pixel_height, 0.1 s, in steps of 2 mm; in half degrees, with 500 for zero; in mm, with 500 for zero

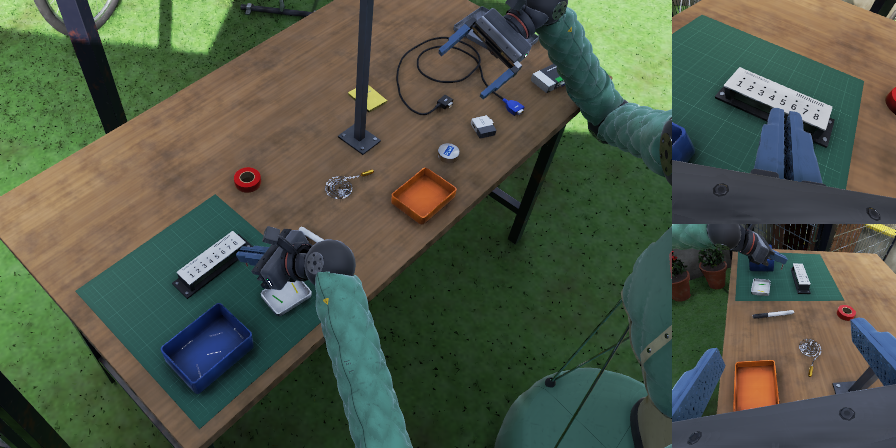R 264 851 1029, -75 39 -53, -65 -31 69, 110. L -161 1043 718, -78 47 42, 49 2 87, 3. Camera 1906, 1 80 61, 100 -1 0

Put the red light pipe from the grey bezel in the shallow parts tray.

R464070527500500500500 L265263428493511488501
